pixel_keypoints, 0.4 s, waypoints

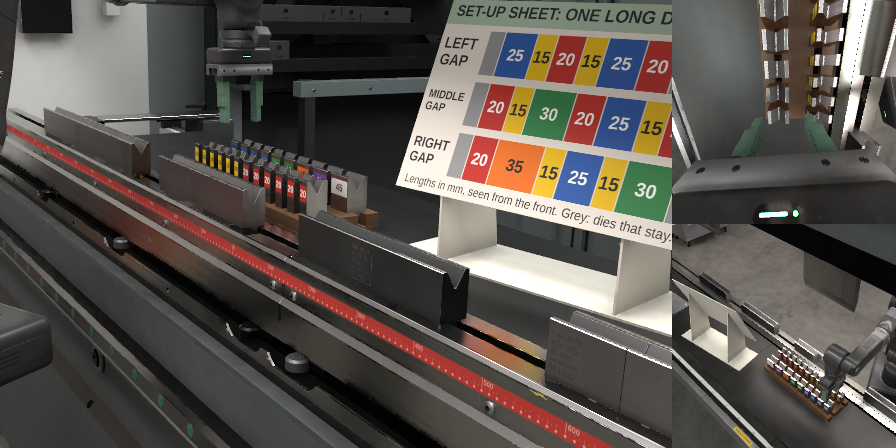R -173 -197 1551, -1 97 22, -79 13 -60, 55. Base. Camera 339, 3 -97 -25

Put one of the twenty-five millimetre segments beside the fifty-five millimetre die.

R407237507425335508389338510
